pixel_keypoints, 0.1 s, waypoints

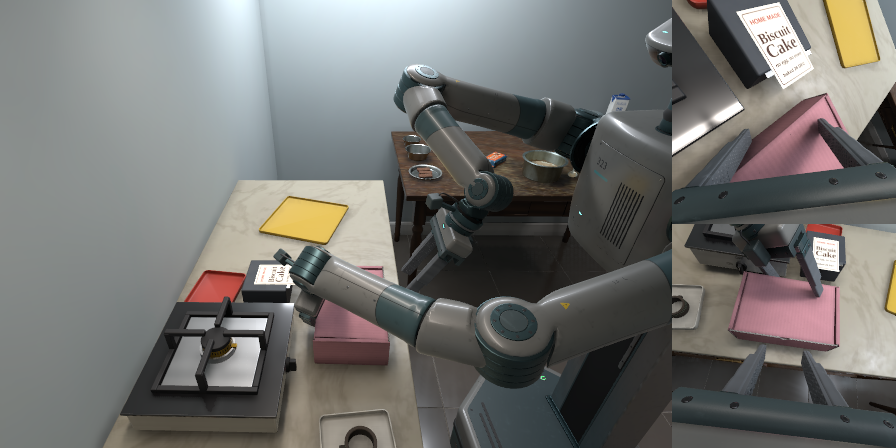R 166 123 894, -49 72 50, 4 -55 83, 60. L -31 181 964, 4 38 92, 41 -85 33, 111. Base. Camera 740, -1 -83 -55

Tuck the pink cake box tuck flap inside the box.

R595524510565596518559560506 L481578485495565486473635485 B500500500
